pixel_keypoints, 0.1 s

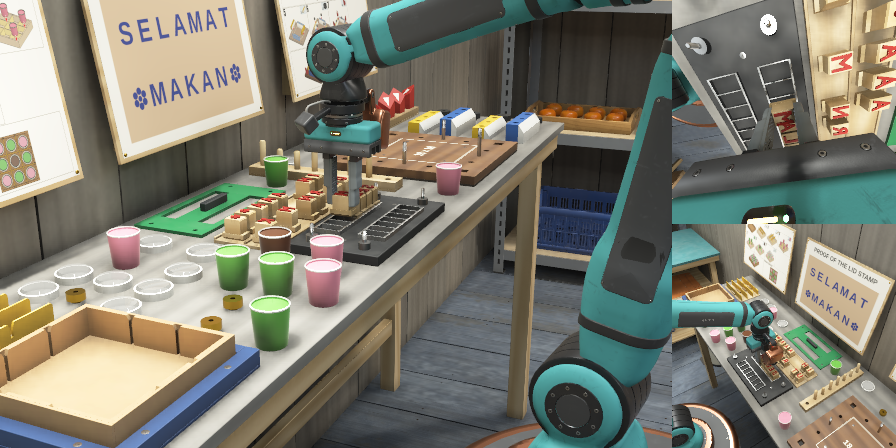R 11 -43 1398, 1 95 31, -90 -12 42, 27. Camera 455, -1 -95 -31

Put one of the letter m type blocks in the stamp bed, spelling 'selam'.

R505358502516472504495468501
